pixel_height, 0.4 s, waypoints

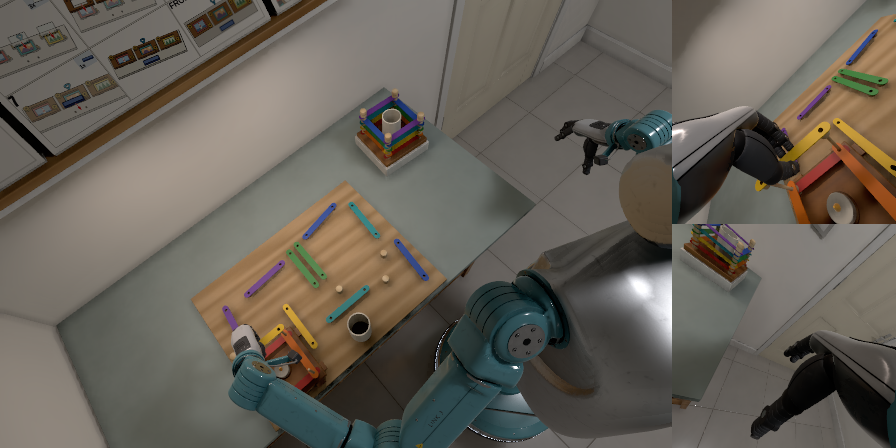R 514 901 611, 0 100 0, -31 0 95, 96, tips 15 -12 123, 21 106 124, 4 106 125. L -299 933 146, -2 100 3, 62 4 -79, 15, tips 15 -31 124, 22 -61 125, 4 -61 125. Base. Camera 1070, -11 89 44, 99 12 0

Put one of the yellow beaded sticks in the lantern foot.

R572152169500500500500 L258345125500500500486t500496499i500502499m500501500
